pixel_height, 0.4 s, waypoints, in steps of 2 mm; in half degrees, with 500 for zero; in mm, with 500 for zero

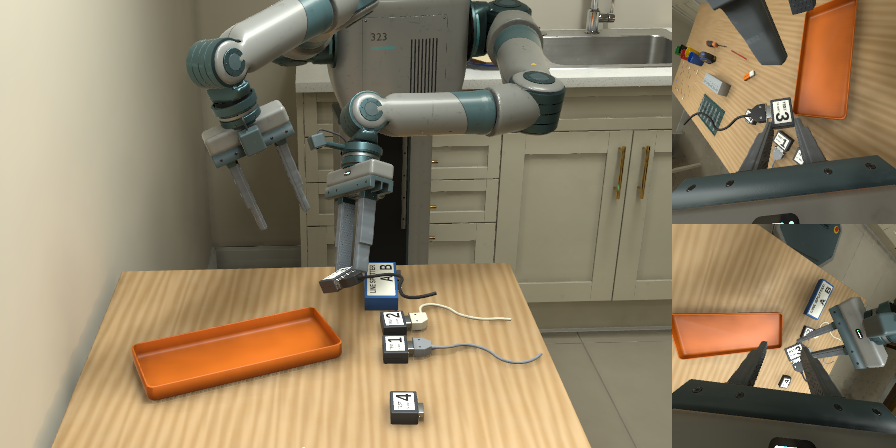R -92 577 1323, 33 94 7, 91 -33 24, 62. L 18 674 1321, -10 79 -61, -58 45 68, 39. Camera 1613, 0 41 91, 100 1 0

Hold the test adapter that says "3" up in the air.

R283213517498495502500 L329248477498534481490
